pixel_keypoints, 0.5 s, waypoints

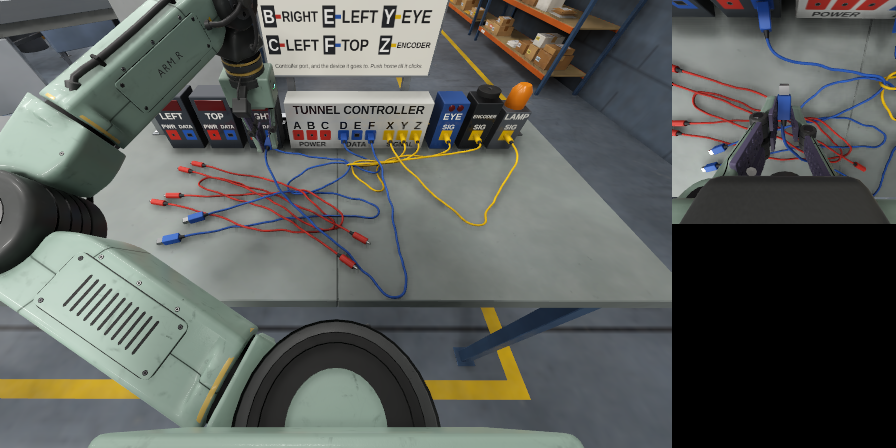R -153 -186 540, 0 50 86, 100 0 0, 16. Base. Head 0 52. Camera 428, 0 -62 -78

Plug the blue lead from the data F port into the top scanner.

R414294501427374501436374501 B498584500
